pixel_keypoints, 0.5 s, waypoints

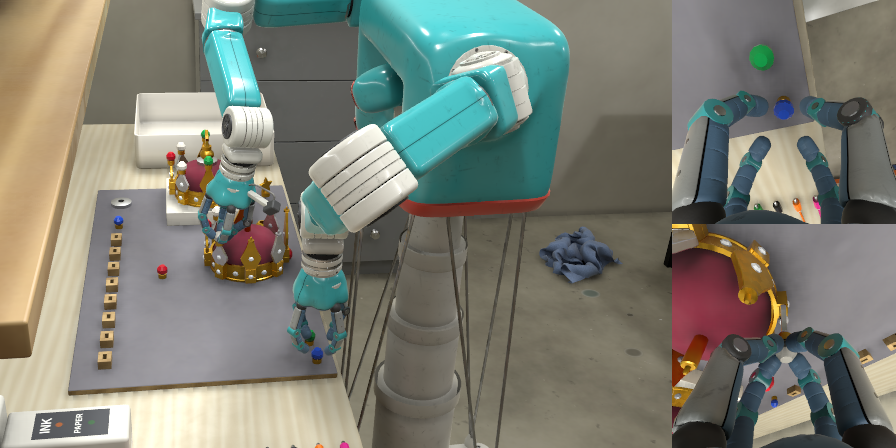R -201 17 1535, -26 82 51, -95 -14 -27, 11, tips 0 -10 123, 12 0 122, 0 15 123, -12 0 122. L -28 178 1345, -5 89 45, 76 -26 60, 39, tips 0 26 123, 26 0 123, 0 -26 123, -26 0 123. Base. Camera 819, 5 -89 -45

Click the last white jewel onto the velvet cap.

R400442505391527505381525507t500525482i468500473m500464471r532500475 L485570500497660501464680499t500500500i501500499m500500500r500500500 B499500500
